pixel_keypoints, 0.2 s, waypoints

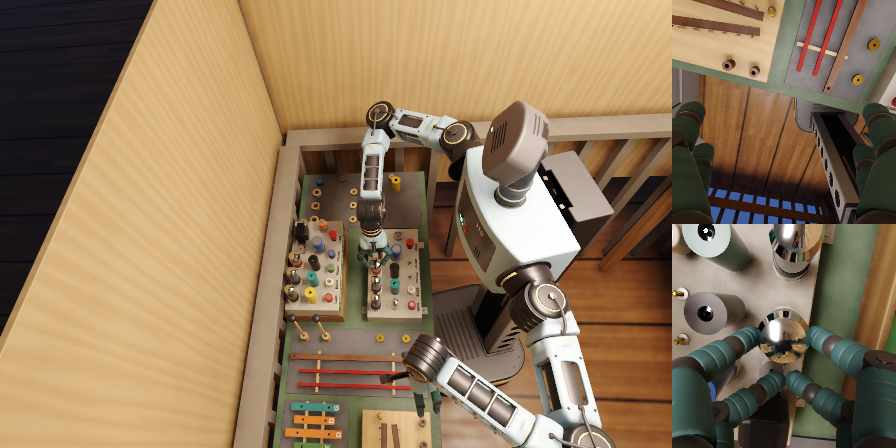R 125 111 1375, 13 68 72, -99 13 6, 31, tips 19 -24 131, 19 24 131, -19 9 126, -19 -7 126. L 196 366 995, 12 51 85, -19 -83 53, 112, tips 19 66 131, 19 -66 131, -19 -66 131, -19 66 131. Base. Camera 2176, -12 -51 -85

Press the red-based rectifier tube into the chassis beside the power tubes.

R535514502544549502532551502t500511497i500482494m500499500r500501500 L585715500574691500591777500 B500500500
